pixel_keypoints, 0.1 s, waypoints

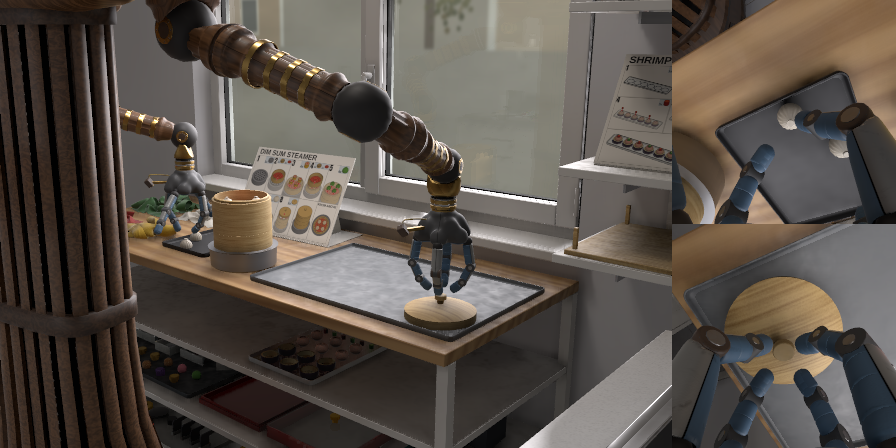R 246 140 1809, 1 97 25, 31 -24 92, 41, tips 0 -31 179, 31 0 179, 0 30 179, -30 0 179. L -463 9 2385, -1 98 20, -92 -9 38, 39, tips 0 30 179, 146 0 158, 0 -29 179, -145 0 158. Base. Camera 670, 0 -97 -25

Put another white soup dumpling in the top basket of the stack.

R605514500601593502605583498t500500500i500500500m500500500r500500500 L348452503339508503359510503t500500500i499500500m500500500r501500501 B500500500
